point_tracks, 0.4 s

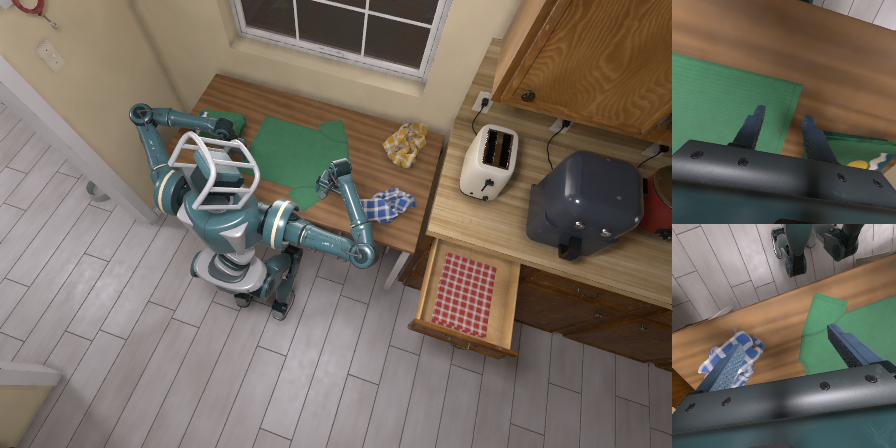R -17 -112 1412, -15 36 92, -91 -42 1, 110. L -439 -307 1616, 1 34 94, -95 -29 12, 49. Base. Camera 2278, 2 -42 -91
0: (335.5, 180.0, 1.301)
1: (345.8, 201.3, 1.411)
2: (315.7, 187.3, 1.412)
10: (229.5, 139.4, 1.504)
11: (230.1, 152.4, 1.620)
12: (244.2, 156.5, 1.612)
base: (0.000, 0.000, 0.000)

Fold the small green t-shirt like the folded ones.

0: (332.4, 178.4, 1.345)
1: (338.4, 199.3, 1.459)
2: (310.5, 183.0, 1.448)
10: (229.5, 139.4, 1.504)
11: (230.1, 152.3, 1.621)
12: (244.2, 156.5, 1.612)
